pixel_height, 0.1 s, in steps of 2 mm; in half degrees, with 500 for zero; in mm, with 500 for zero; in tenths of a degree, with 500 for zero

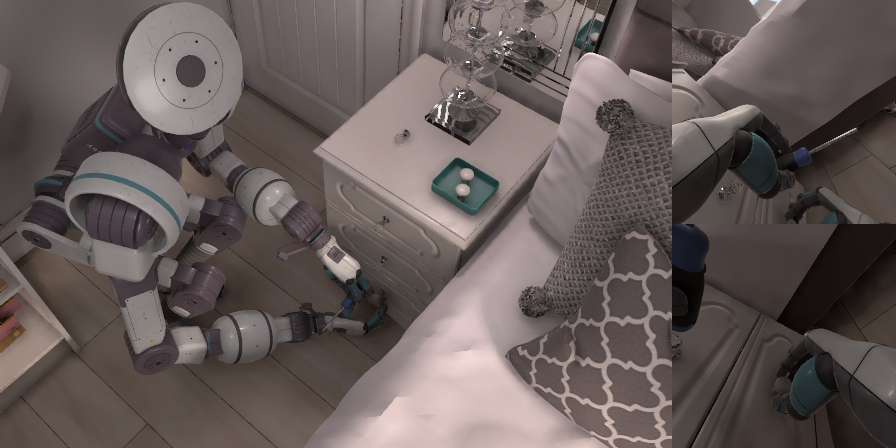R 67 1842 999, 65 0 76, 74 17 -64, 26, tips 22 35 153, 33 82 155, 9 81 154. L 6 1671 925, 31 94 -17, -72 34 61, 25, tips 21 -33 153, 33 -77 154, 9 -80 154. Base. Camera 2018, -2 82 57, 100 3 0

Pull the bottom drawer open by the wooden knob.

R374297088500500500485t501514496i499493498m500492498 L353292173500500500485t504462485i498517494m499518492 B500500500
